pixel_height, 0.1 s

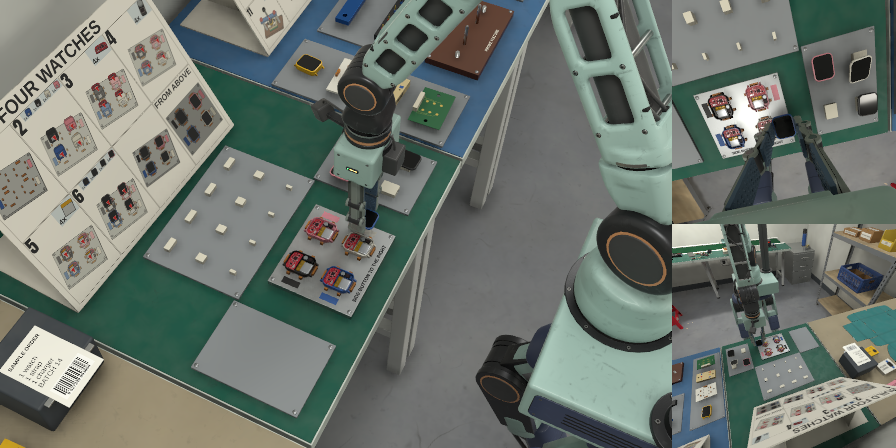R 42 1053 764, 0 100 1, 43 -1 90, 34. Base. Camera 1114, 0 82 57, 100 0 0

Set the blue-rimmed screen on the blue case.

R351234060499501500497 B500500500
